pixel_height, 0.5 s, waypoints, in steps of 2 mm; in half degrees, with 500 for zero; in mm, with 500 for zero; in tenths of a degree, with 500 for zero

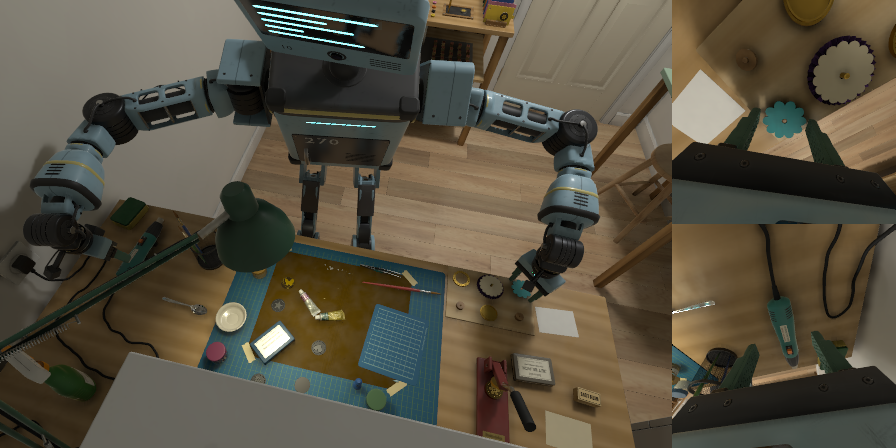R -559 877 488, 6 96 27, -97 -1 25, 74. L 561 972 453, 0 100 0, -49 0 87, 64. Base. Camera 1760, 3 83 56, 100 -3 0

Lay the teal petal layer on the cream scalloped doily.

R111253441500502500500 L522287394499500500492 B500500500
